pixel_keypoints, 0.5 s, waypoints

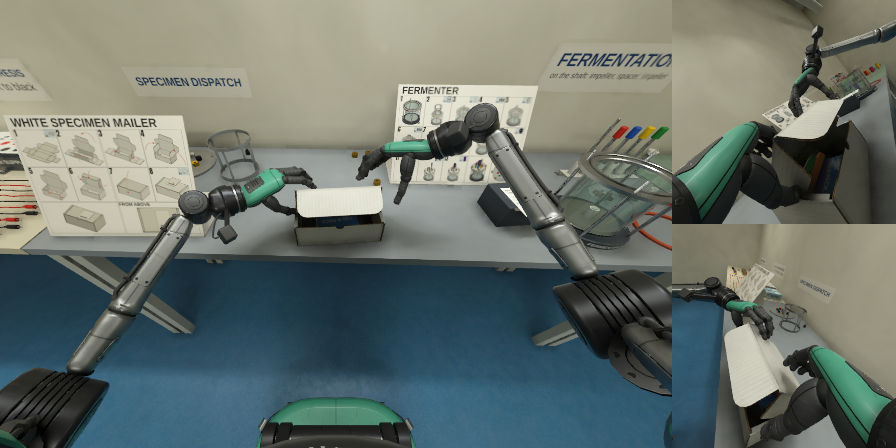R 101 -87 523, -37 75 54, -77 -58 27, 90, tips 15 -6 124, 21 99 126, 4 99 125, -13 99 122, -27 98 105. L -86 -61 553, 60 22 77, -58 78 23, 61, tips 15 -12 125, 21 -89 126, 4 -86 125, -12 -84 121, -27 -86 110. Base. Head 0 40. Camera 1296, 0 -68 -73

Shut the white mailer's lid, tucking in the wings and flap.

R559356504560451442524428503t500501500i500499500m500500500r500500500l500501500 L425439512458482508473447511t500501499i500505500m500502500r500504500l500504500
